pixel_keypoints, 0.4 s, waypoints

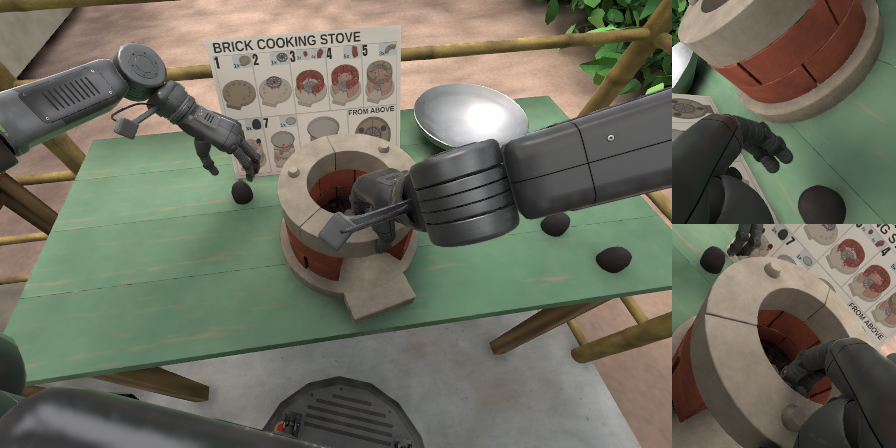R 54 9 460, 2 56 83, -35 -77 53, 44, tips 15 18 124, 23 77 125, 6 77 125, -10 43 56, -22 41 51. L -215 -109 637, 1 57 82, -99 -9 7, 62, tips 15 -8 124, 24 -85 126, 7 -85 126, -10 -40 66, -22 -39 60. Base. Head 11 52. Camera 1341, -1 -57 -82

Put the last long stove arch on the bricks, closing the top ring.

R543427504545537501526484506t500499500i500501500m500501500r500500501l501499501 L383371550385435543418439542t500495500i500504500m500505500r500500500l500500500 B500500500
